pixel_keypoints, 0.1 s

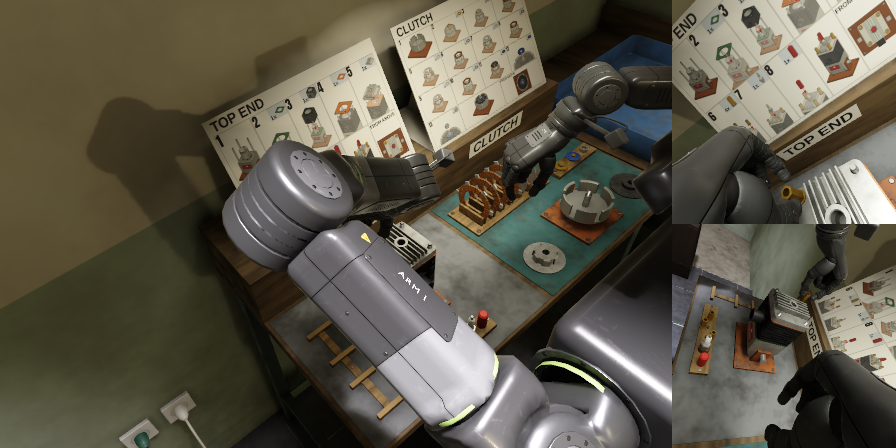R 354 -60 973, 10 69 72, -98 19 -4, 13, tips 16 27 124, 16 66 126, 6 44 74, -10 40 66, -21 39 59. L 67 16 948, 10 68 72, 68 48 -55, 10, tips 15 -29 124, 15 -65 126, 7 -43 74, -10 -40 66, -22 -39 59. Base. Camera 1787, -10 -69 -72

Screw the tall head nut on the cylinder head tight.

R696376500692449500678453500t500499500i500500500m500500501r500500500l500500500 L532441500545514504527510495t500500500i500500500m499500500r500500500l500500500 B500500500
